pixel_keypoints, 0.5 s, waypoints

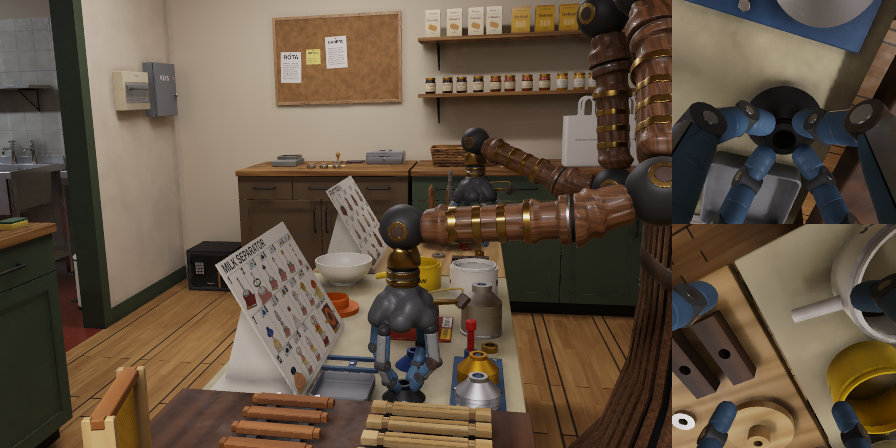R 420 33 1960, 4 98 19, -99 6 -14, 148, tips 0 -84 179, 84 0 179, 0 84 179, -83 0 179. L 124 284 1187, 3 98 18, 75 10 -65, 29, tips 0 24 178, 24 0 178, 0 -25 178, -25 0 179. Base. Camera 1337, -3 -98 -19

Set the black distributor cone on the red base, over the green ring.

R637457500664512500609518500t500500500i500500500m500500500r500500500 L566582503574678507559672499t500498499i496500498m500503499r504500498 B500500500
